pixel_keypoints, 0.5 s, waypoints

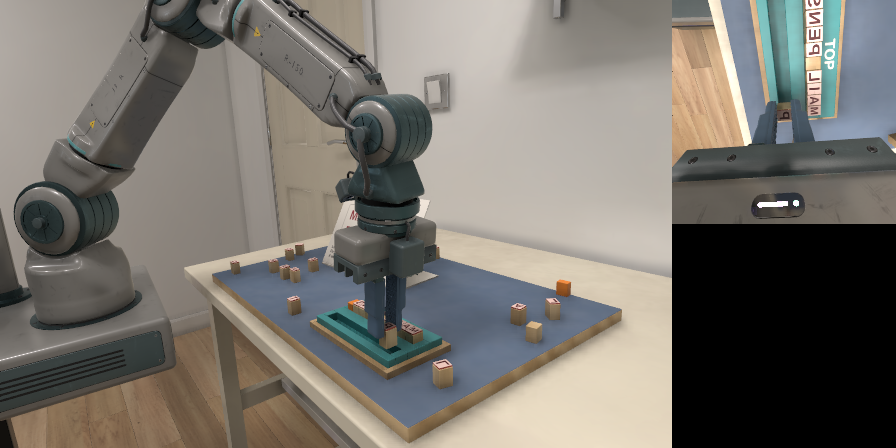R 58 116 519, 2 95 31, 84 -18 51, 16. Base. Camera 299, -7 -97 -22

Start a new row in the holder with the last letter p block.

R552520499543666507557657491 B500500500
